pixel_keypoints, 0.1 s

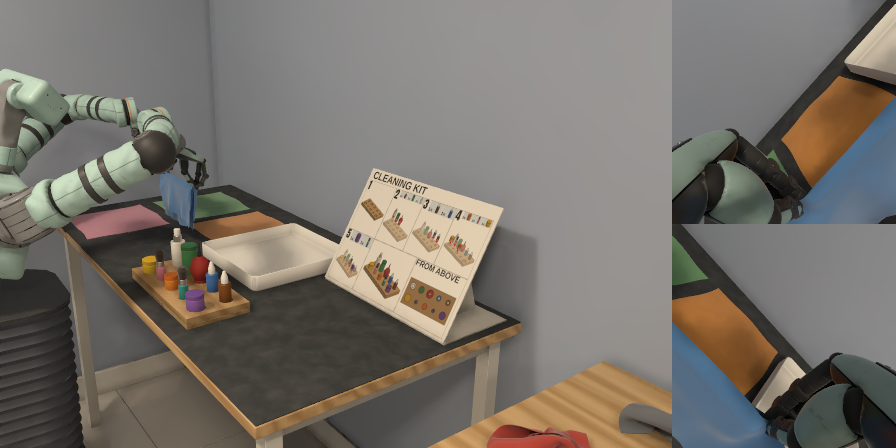R -380 -104 1782, 0 95 31, 82 -18 54, 0, tips 12 38 102, 18 43 105, 4 44 104. L -493 -156 1935, 0 95 32, -82 18 -54, 0, tips 11 -35 103, 18 -40 105, 3 -43 103. Base. Camera 1461, 0 -95 -32

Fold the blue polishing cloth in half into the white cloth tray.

R355375501t505525486i498478488m501492496 L328358501t506473485i496523486m501506497 B500493500
